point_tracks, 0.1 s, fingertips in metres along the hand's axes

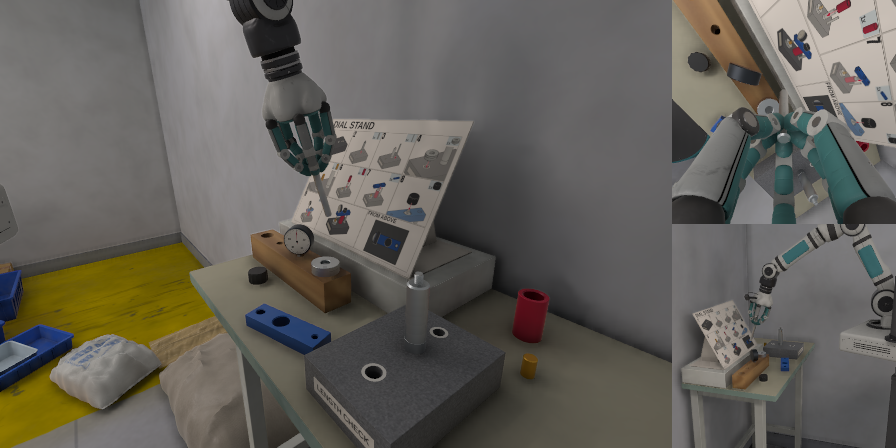R -40 -103 598, 26 83 49, 69 19 -69, 7, tips 0 -12 146, 11 -3 146, 7 9 147, -7 9 147, -11 -3 147. Camera 342, -2 -95 -32
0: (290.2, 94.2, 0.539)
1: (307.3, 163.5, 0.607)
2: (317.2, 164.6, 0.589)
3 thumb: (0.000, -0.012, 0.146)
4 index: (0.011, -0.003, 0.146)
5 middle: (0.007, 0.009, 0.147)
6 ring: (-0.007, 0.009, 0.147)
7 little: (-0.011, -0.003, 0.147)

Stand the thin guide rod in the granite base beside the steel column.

0: (309.8, 93.4, 0.493)
1: (331.1, 167.6, 0.558)
2: (338.7, 168.8, 0.543)
3 thumb: (0.000, 0.004, 0.137)
4 index: (-0.010, 0.003, 0.131)
5 middle: (-0.008, -0.010, 0.131)
6 ring: (0.007, -0.009, 0.131)
7 little: (0.012, 0.003, 0.131)
